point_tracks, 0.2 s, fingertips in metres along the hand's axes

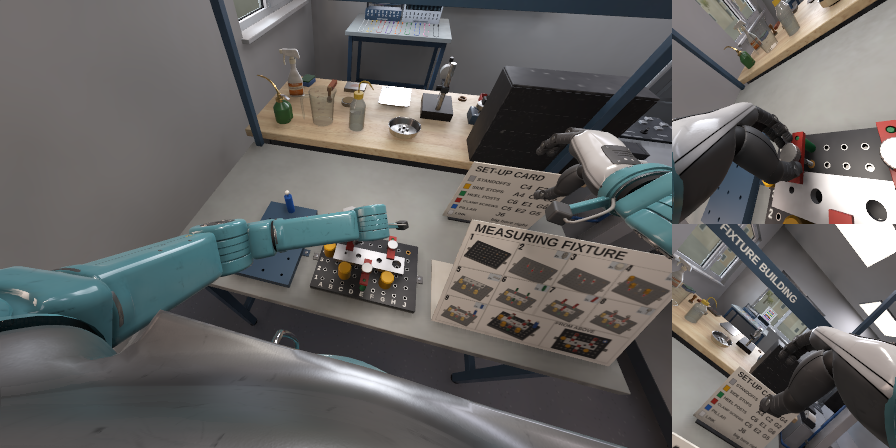R 378 -94 413, 14 6 99, 20 -98 3, 65, tips 15 6 125, 24 87 125, 7 87 126. L 48 32 674, 1 60 80, 37 74 -56, 33, tips 15 -23 124, 24 -71 125, 7 -70 125. Base. Head 14 53. Camera 660, 0 -60 -80
0: (615.5, 144.5, 0.294)
1: (540.1, 193.9, 0.412)
2: (548.6, 147.9, 0.414)
3 thumb: (0.015, 0.006, 0.125)
4 index: (0.024, 0.087, 0.125)
5 middle: (0.007, 0.087, 0.126)
10: (353.2, 207.3, 0.578)
11: (354.9, 240.9, 0.660)
12: (347.5, 227.1, 0.689)
13 thumb: (0.015, -0.023, 0.124)
14 index: (0.024, -0.071, 0.125)
15 middle: (0.007, -0.070, 0.125)
base: (0.000, 0.000, 0.000)
head: (0.250, 0.933)

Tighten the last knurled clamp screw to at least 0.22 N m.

0: (615.8, 144.6, 0.294)
1: (540.2, 194.1, 0.412)
2: (548.8, 147.7, 0.414)
4 index: (0.024, 0.086, 0.125)
10: (354.3, 208.2, 0.578)
11: (357.9, 240.2, 0.663)
12: (345.1, 229.2, 0.686)
